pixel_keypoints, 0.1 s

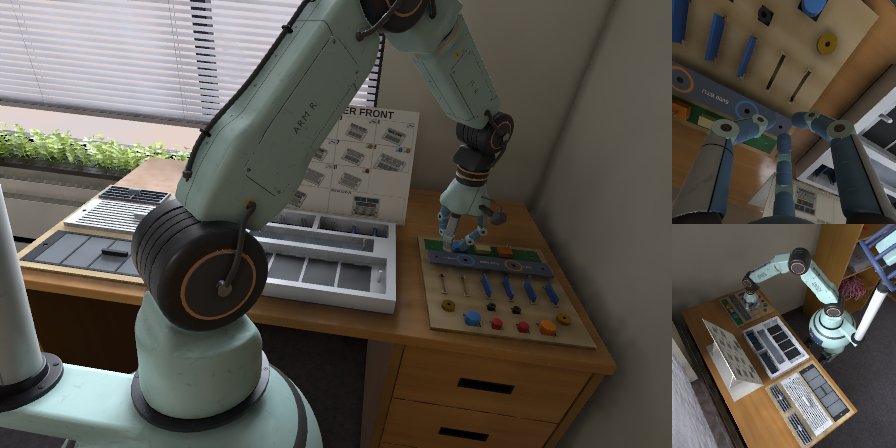R 251 41 834, -6 84 54, -99 -11 6, 22, tips 0 -19 147, 16 9 147, -16 10 147. Base. Camera 562, 7 -84 -54

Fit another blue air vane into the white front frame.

R657469474652545477629542477t500500500i500500500m500500500 B500500500
